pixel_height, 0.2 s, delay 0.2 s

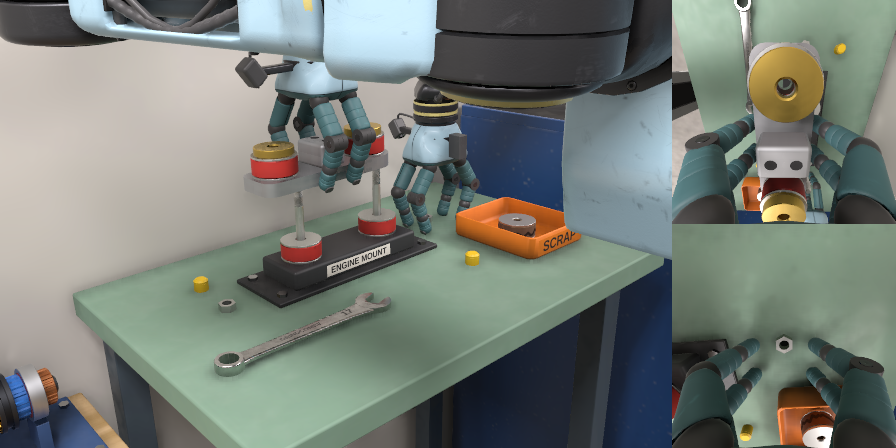R 127 332 920, 0 100 0, 81 0 58, 50, tips 18 -33 131, 19 33 131, -19 33 131, -19 -33 131. L -24 202 720, 1 100 0, -64 0 77, 46, tips 18 31 130, 19 -32 131, -19 -32 131, -19 31 131. Base. Camera 346, -1 35 94, 100 4 0

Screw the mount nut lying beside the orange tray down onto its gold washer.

R434215013500500500501t500499501i500500500m500500500r500501500 L333153145501500499485t500462485i500557460m499556459r499445462 B500500500
